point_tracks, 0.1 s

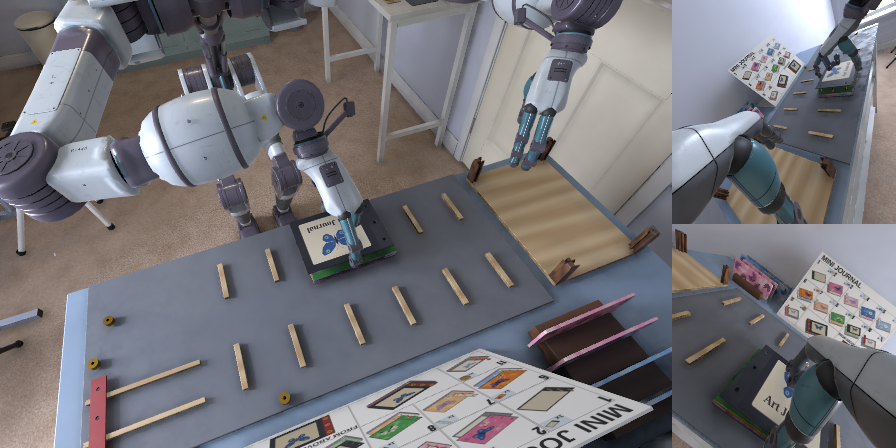R 12 6 738, 2 60 80, 45 71 -55, 81, tips 18 -6 153, 30 52 80, 7 139 153. L 390 -181 760, 3 60 80, 34 -76 56, 119, tips 22 14 152, 30 -130 154, 6 -130 154. Base. Camera 1449, -3 -60 -80
0: (340.2, 185.7, 0.642)
1: (329.9, 209.0, 0.766)
2: (352.5, 244.4, 0.711)
3: (0.018, -0.006, 0.153)
4: (0.030, 0.052, 0.080)
5: (0.007, 0.139, 0.153)
10: (546.1, 85.1, 0.664)
11: (522.6, 117.0, 0.799)
12: (519.2, 158.7, 0.721)
13: (0.022, 0.014, 0.152)
14: (0.030, -0.130, 0.154)
15: (0.006, -0.130, 0.154)
base: (0.000, 0.000, 0.000)

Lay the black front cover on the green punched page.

0: (342.8, 185.8, 0.644)
1: (333.5, 211.5, 0.763)
2: (353.2, 241.4, 0.716)
3: (0.018, 0.006, 0.154)
4: (0.030, 0.051, 0.080)
5: (0.008, 0.125, 0.156)
10: (546.2, 85.1, 0.664)
11: (522.6, 117.1, 0.799)
12: (519.2, 158.7, 0.721)
